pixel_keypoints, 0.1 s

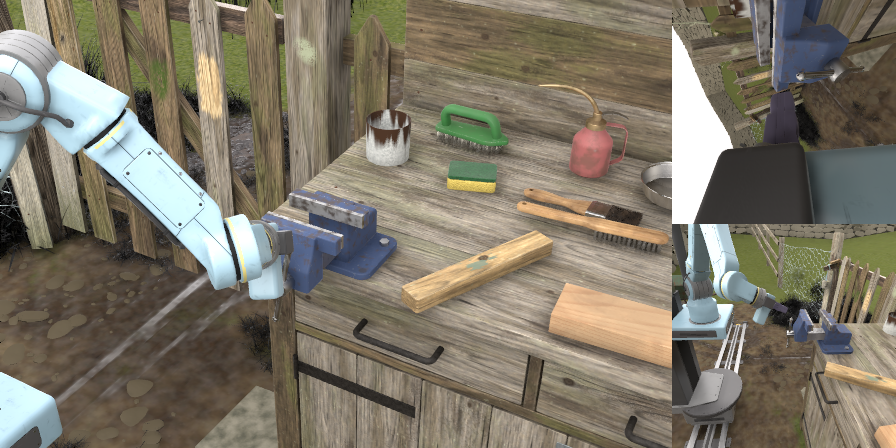R -86 23 1291, 26 -6 96, 8 100 4, 0. Base. Camera 890, -1 -84 -55

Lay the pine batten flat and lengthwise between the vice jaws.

R423493504445490506447514503 B500500500
